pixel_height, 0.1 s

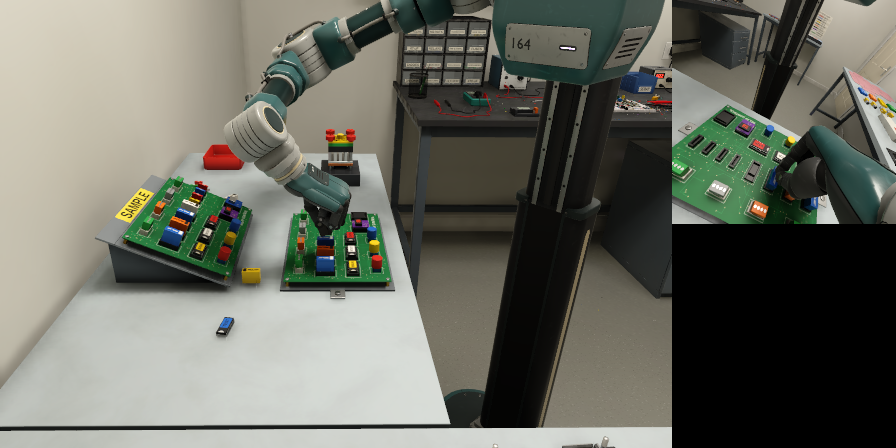R -13 391 789, 0 98 21, 100 0 1, 0, tips 13 42 124, 17 50 125, 6 45 62, -10 44 55, -22 42 50. Base. Camera 456, 0 44 90, 100 -1 0

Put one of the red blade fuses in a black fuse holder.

R326223075t502501499i501498499m500501498r500501498l500501498 B500500500
